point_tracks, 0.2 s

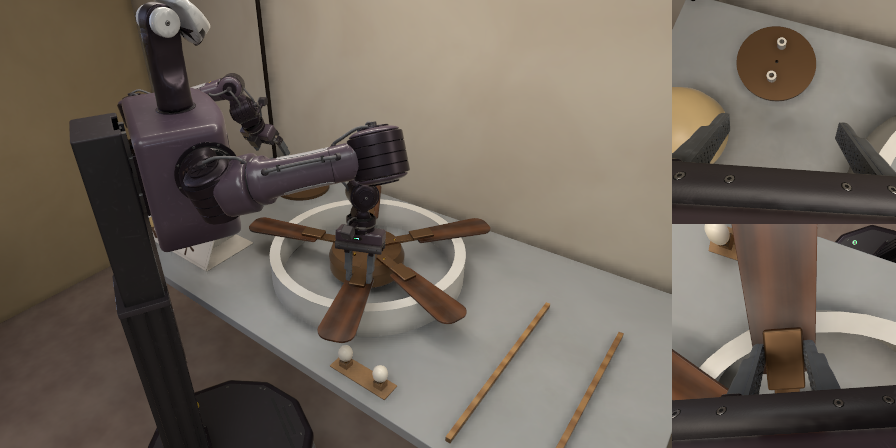R 56 126 1257, -2 94 35, -95 -12 28, 39. L -214 -247 1737, 30 44 84, 87 24 -43, 110. Base. Camera 944, -4 -85 -53
0: (359.8, 228.6, 1.215)
1: (370.1, 277.1, 1.249)
2: (346.3, 273.4, 1.265)
10: (255.1, 127.0, 1.636)
11: (286.8, 152.1, 1.709)
12: (254.9, 145.2, 1.765)
base: (0.000, 0.000, 0.000)

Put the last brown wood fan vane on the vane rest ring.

0: (345.8, 219.2, 1.257)
1: (346.4, 265.1, 1.297)
2: (339.2, 263.1, 1.305)
